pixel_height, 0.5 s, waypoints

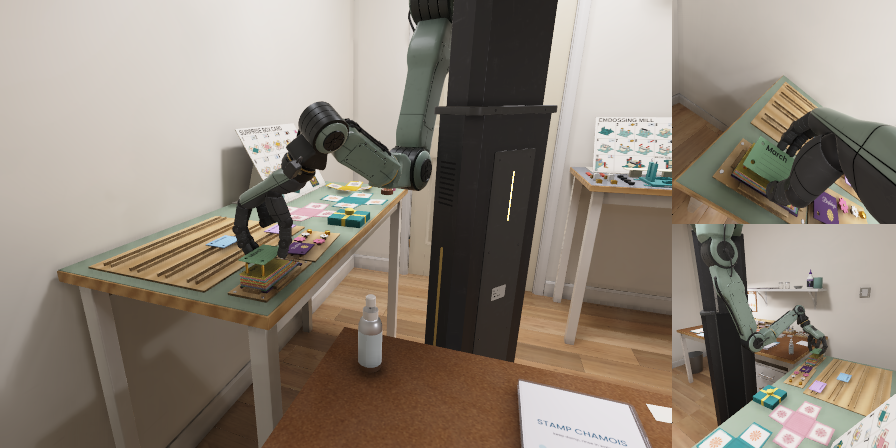R -142 269 713, 0 100 0, -92 0 38, 52, tips 19 19 149, 31 90 150, 8 90 150, -13 51 68. Base. Camera 342, 0 30 95, 100 1 0

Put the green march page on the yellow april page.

R265249069500500500485t502512498i500495499m500495499r500500500 B500500500
